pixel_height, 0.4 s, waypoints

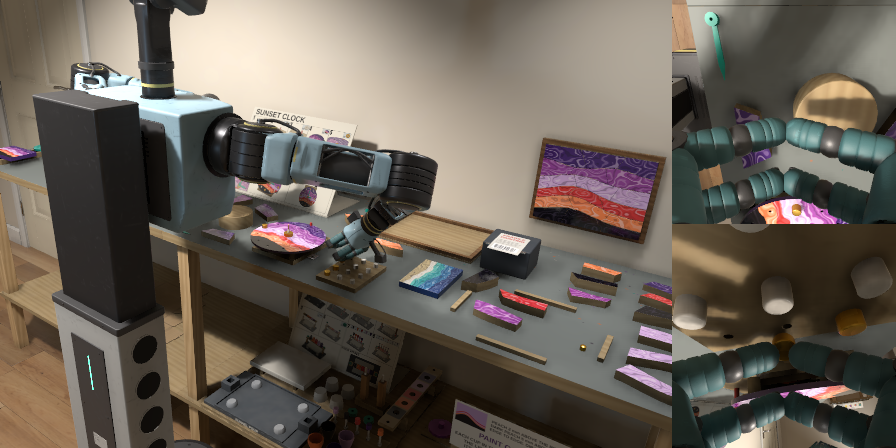R 27 620 1321, -55 75 37, -66 -12 -74, 5, tips 19 -10 108, 19 11 108, -19 6 108, -19 -6 108. L -331 523 1539, 0 100 0, 57 0 82, 0, tips 19 8 108, 19 -6 109, -19 -6 108, -19 7 108. Base. Camera 649, 1 38 93, 100 -4 0

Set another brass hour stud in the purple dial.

R337250039500500500495t500504498i500494497m500495498r500505497 L210185126t500500499i500502499m500501499r500499499 B500500500
